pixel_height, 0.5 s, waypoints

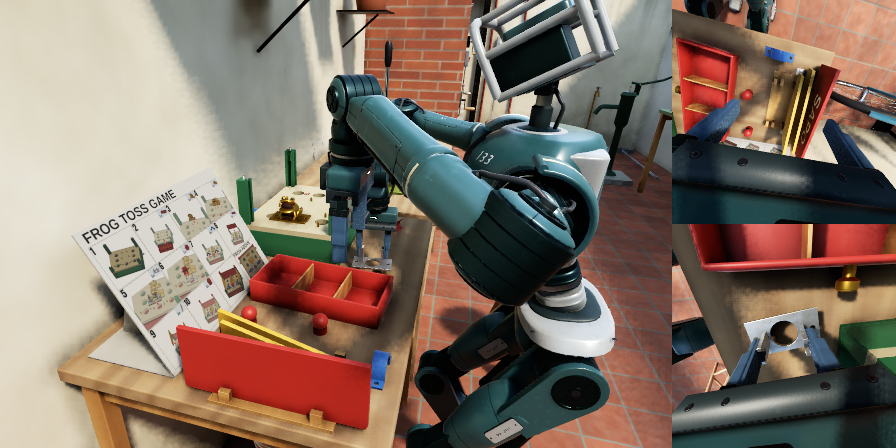R 99 499 953, 0 100 0, -99 0 17, 56. L 25 282 591, -1 100 0, -28 -1 -96, 110. Base. Camera 563, 0 40 91, 100 -1 0

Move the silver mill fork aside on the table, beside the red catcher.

R371252064500512500490 L349236280 B500500500
